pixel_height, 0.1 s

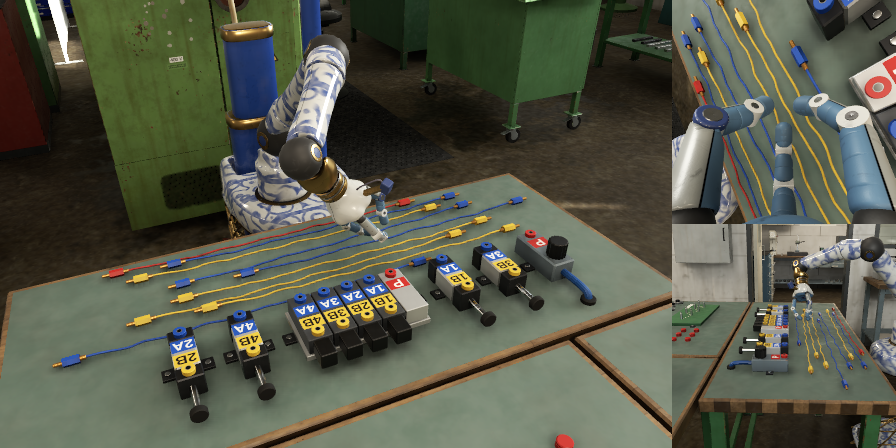R 64 602 943, 55 78 31, -51 60 -61, 22, tips 0 -19 147, 17 9 146, -17 9 146. Base. Camera 701, -2 53 85, 100 3 0

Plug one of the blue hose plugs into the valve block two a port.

R385232091507522502501t500500500i500500500m500500500 B500500500
